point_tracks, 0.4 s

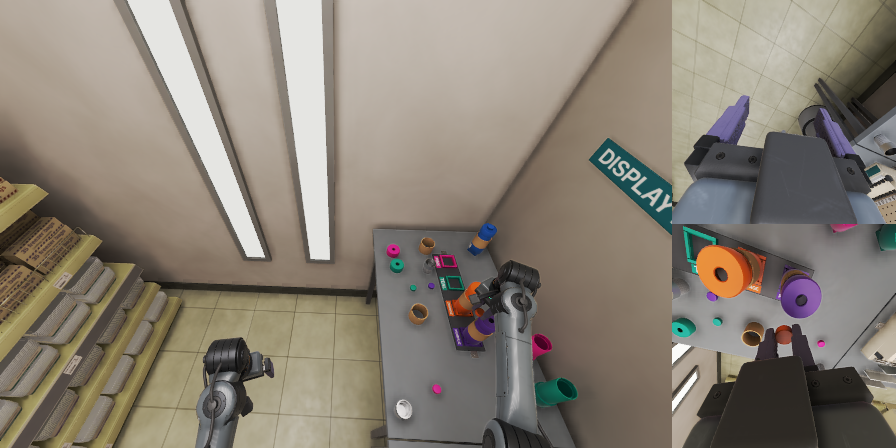R 455 272 777, 0 67 75, 43 67 -60, 24. L -231 420 683, 0 67 75, 97 -19 17, 94. Base. Head -15 48. Camera 1798, 0 -67 -75
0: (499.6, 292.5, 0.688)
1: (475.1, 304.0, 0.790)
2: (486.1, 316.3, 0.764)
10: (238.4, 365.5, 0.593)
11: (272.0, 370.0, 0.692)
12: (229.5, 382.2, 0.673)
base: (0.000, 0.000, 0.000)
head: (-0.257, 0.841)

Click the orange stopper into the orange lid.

0: (501.6, 266.1, 0.741)
1: (478.3, 282.5, 0.837)
2: (488.9, 288.3, 0.823)
10: (238.4, 365.4, 0.593)
11: (272.0, 369.9, 0.693)
12: (229.5, 382.1, 0.673)
